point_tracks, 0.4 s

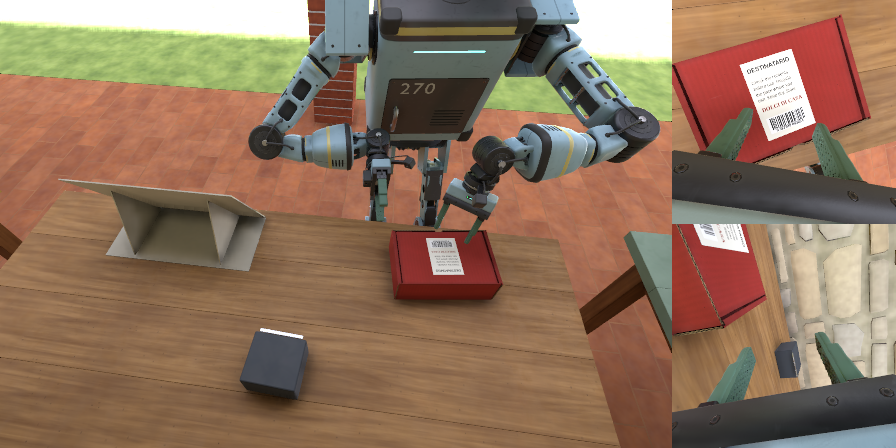R 118 -38 935, 0 90 -44, -1 -44 -90, 69. L 294 17 906, -24 81 54, -85 -45 28, 70. Base. Camera 867, 0 -62 -79
0: (378.1, 169.8, 0.988)
1: (379.1, 216.4, 0.975)
2: (382.6, 199.8, 0.895)
10: (473.8, 189.0, 0.842)
11: (435.6, 222.0, 0.919)
12: (469.2, 238.2, 0.894)
base: (0.000, 0.000, 0.000)

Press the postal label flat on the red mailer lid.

0: (378.2, 169.8, 0.988)
1: (379.2, 216.5, 0.975)
2: (382.8, 199.7, 0.894)
10: (495.0, 178.8, 0.810)
11: (456.6, 214.3, 0.894)
12: (493.3, 224.5, 0.881)
